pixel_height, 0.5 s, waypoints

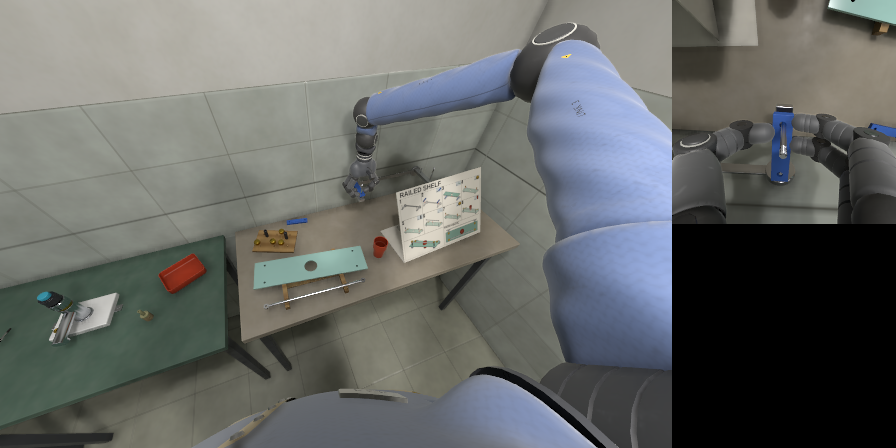R 105 641 773, -1 100 3, -94 0 -33, 18, tips 0 -23 158, 15 18 159, -15 18 159. Base. Camera 798, 0 74 68, 100 0 0

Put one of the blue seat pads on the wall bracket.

R359195141500500500485t500511494i500490496m500490496 B500500500
